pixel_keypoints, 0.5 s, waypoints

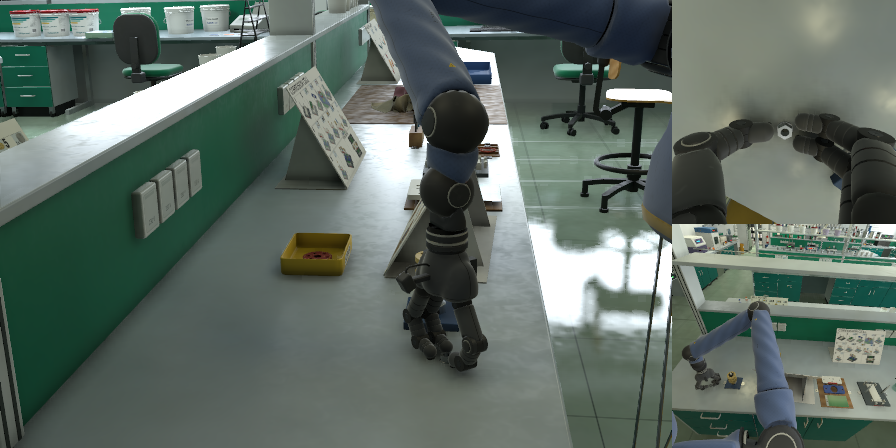R 165 203 1293, 3 95 30, -48 -25 84, 23, tips 0 -23 159, 15 22 160, -15 22 160. Camera 590, -3 -95 -30

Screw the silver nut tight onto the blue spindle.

R609589500614705505604695495t500507500i500492501m500491500
